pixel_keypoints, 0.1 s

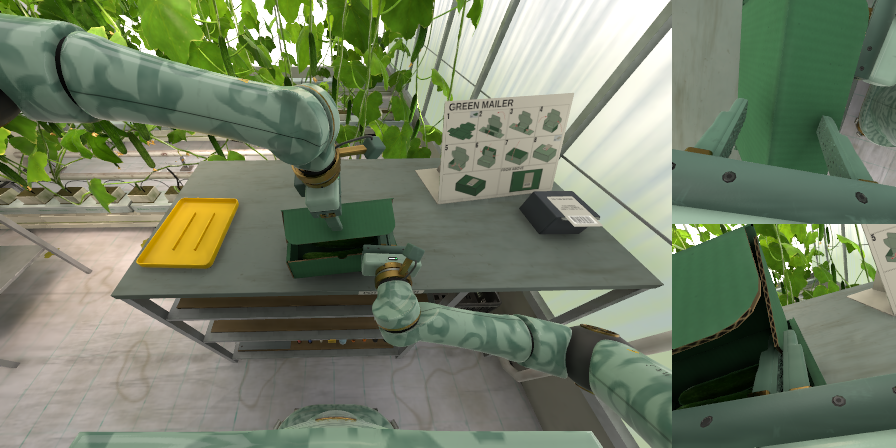R 113 6 527, 3 -73 68, 100 4 1, 2. L 0 -33 446, 20 39 90, 2 91 -41, 70. Base. Head 0 49. Camera 513, 0 -66 -75

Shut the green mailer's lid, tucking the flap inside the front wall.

R554567498543501501549502501 L485443570499509577499454549 B500500500
